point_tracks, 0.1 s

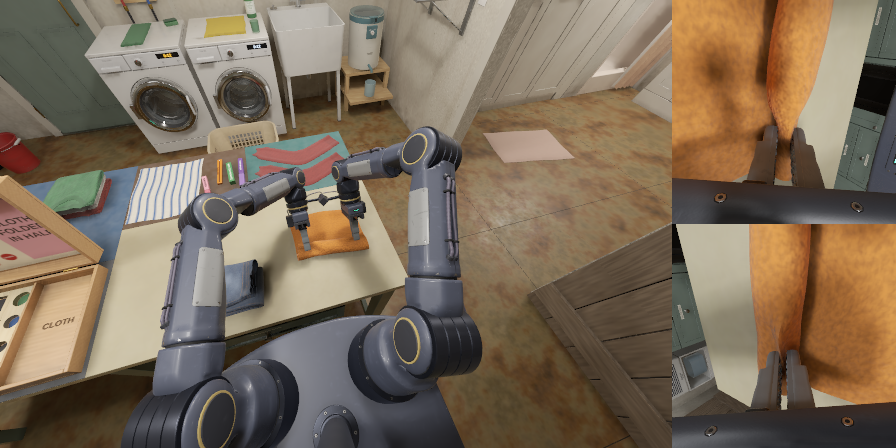R 67 41 821, 17 93 33, -22 -29 93, 5. L -97 74 804, 20 96 21, 20 17 -97, 11. Base. Head -16 56. Camera 1556, 0 -56 -83
0: (349.4, 201.1, 0.782)
1: (355.9, 236.1, 0.810)
2: (353.7, 233.7, 0.833)
10: (297.8, 210.3, 0.779)
11: (306.4, 246.4, 0.788)
12: (305.6, 244.0, 0.819)
base: (0.000, 0.000, 0.000)
head: (-0.282, 0.971)

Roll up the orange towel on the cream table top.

0: (348.5, 201.3, 0.794)
1: (355.8, 236.6, 0.809)
2: (353.6, 234.7, 0.834)
10: (297.9, 210.3, 0.779)
11: (306.4, 246.4, 0.790)
12: (305.7, 244.2, 0.818)
